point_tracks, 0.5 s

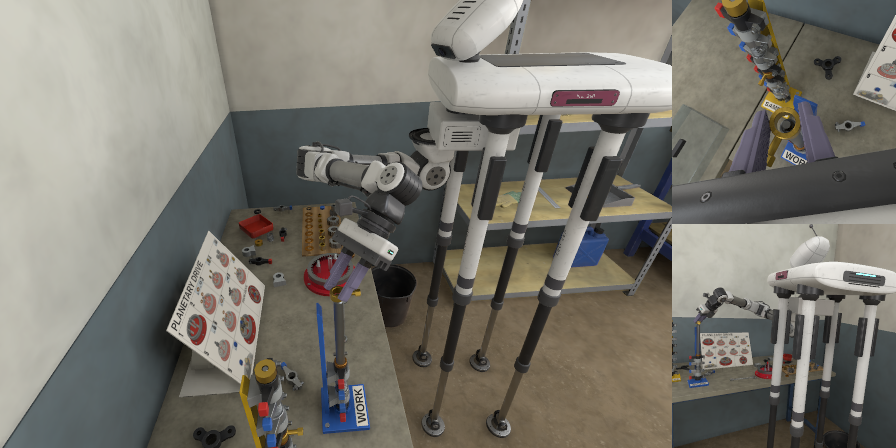R 4 119 649, -51 86 -1, -66 -38 65, 29. Base. Camera 845, -3 -84 -54
0: (370.0, 231.5, 0.650)
1: (346.0, 294.8, 0.633)
2: (328.3, 281.5, 0.665)
base: (0.000, 0.000, 0.000)

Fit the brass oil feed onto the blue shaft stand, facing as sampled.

0: (369.3, 259.5, 0.685)
1: (344.8, 318.6, 0.672)
2: (331.4, 307.7, 0.697)
